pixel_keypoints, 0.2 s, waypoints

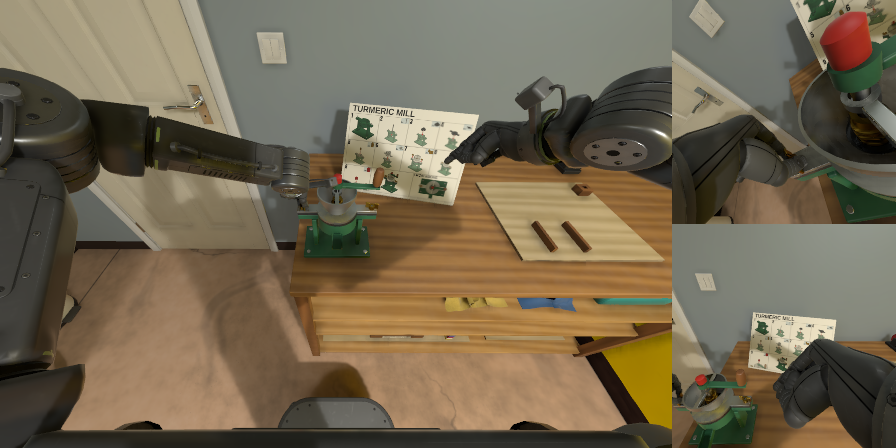R 200 -111 405, -60 35 72, 34 -70 62, 0, tips 18 37 67, 15 40 105, 5 37 62, -8 34 56, -19 33 50. L -96 -51 615, 0 66 75, 27 73 -63, 0, tips 29 -31 102, 13 -50 105, 5 -38 53, -8 -35 47, -18 -35 43. Base. Head 0 49. Camera 598, 0 -66 -76

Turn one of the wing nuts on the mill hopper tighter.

R697332503614410498614398506t500500500i500499500m500500500r500500500l500500501 L460413500466474501465466501t486481492i505523490m500501500r500500500l500500500 B500500500 E500500
